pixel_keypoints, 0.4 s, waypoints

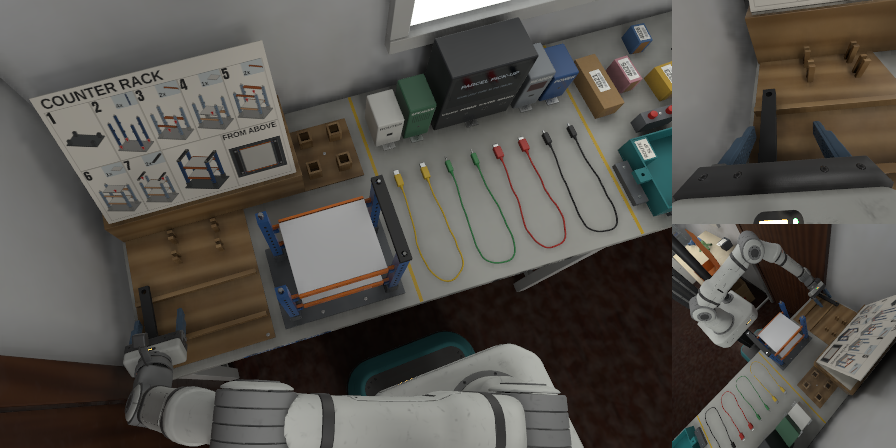R -382 211 1051, -23 -51 83, 96 -27 9, 81. Camera 1894, -1 -32 -95

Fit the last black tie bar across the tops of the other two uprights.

R320705500313648502335638498
